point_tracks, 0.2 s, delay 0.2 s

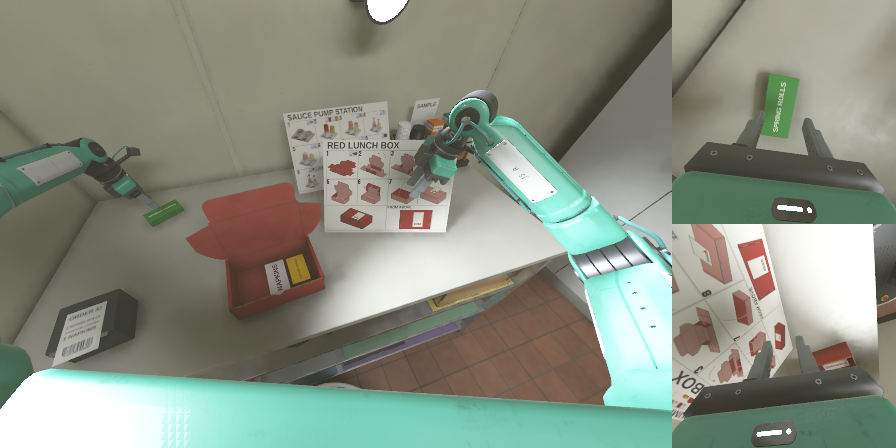R 206 -97 594, -27 55 79, -4 82 -58, 34. L -637 -77 769, 16 51 84, 76 48 -44, 56. Base. Head 3 47. Camera 598, 0 -67 -74
0: (442.0, 150.1, 0.498)
1: (411.0, 179.3, 0.609)
2: (414.2, 194.1, 0.578)
10: (114.6, 176.5, 0.668)
11: (153.9, 205.4, 0.752)
12: (145.0, 195.8, 0.786)
base: (0.000, 0.000, 0.000)
head: (0.054, 0.826)

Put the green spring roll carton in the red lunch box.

0: (442.0, 150.1, 0.498)
1: (411.0, 179.2, 0.609)
2: (414.3, 194.2, 0.578)
10: (122.9, 184.2, 0.697)
11: (161.2, 212.6, 0.776)
12: (149.7, 200.4, 0.819)
